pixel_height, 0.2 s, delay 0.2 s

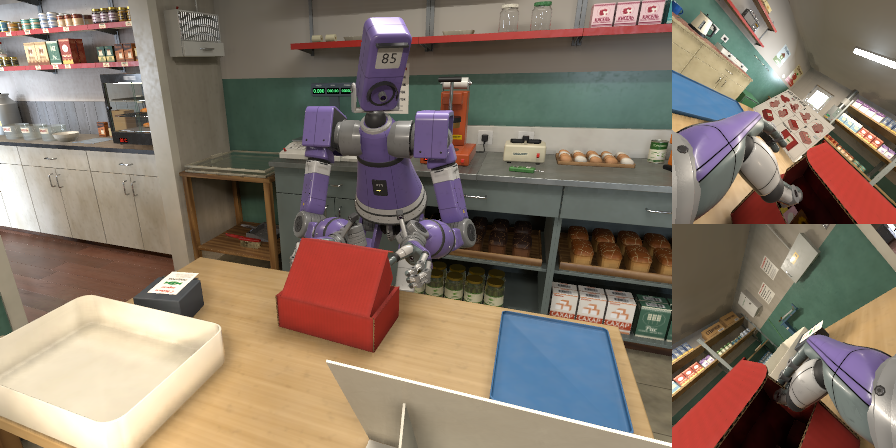R -94 464 987, -15 11 -98, -98 -11 13, 0, tips 15 37 124, 21 52 125, 4 51 126, -12 57 121. L 128 456 915, -71 15 -69, -67 13 73, 63, tips 15 -8 124, 21 -86 126, 4 -86 125, -13 -86 121. Base. Camera 580, -1 34 94, 100 3 0

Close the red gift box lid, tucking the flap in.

R303263114500500500499t500509498i500491497m500497499r500501500 L413253165510528458501t500500500i500500500m500500500r500499500 B500500500
